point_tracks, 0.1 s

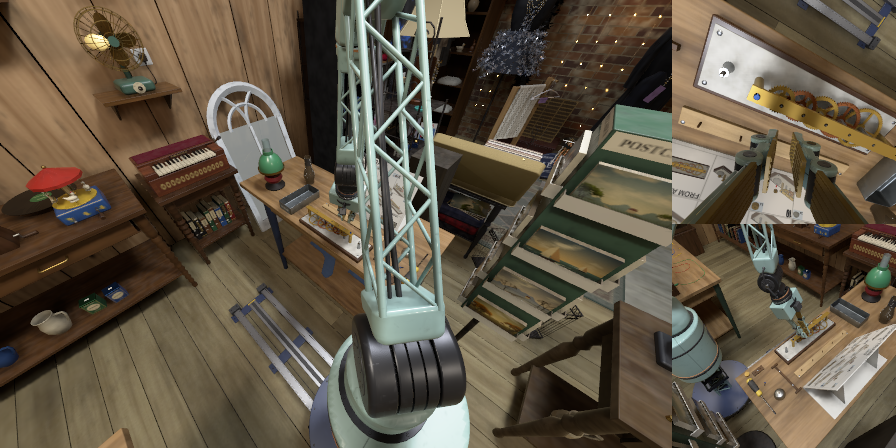R 47 -31 1009, 2 38 92, -92 -36 17, 19. Base. Camera 1598, 0 -71 -70
0: (346.2, 203.7, 0.898)
1: (349.5, 217.6, 1.005)
2: (341.5, 214.6, 1.012)
base: (0.000, 0.000, 0.000)

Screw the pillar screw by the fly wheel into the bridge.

0: (349.8, 203.6, 0.887)
1: (352.2, 221.6, 0.984)
2: (343.7, 219.2, 0.990)
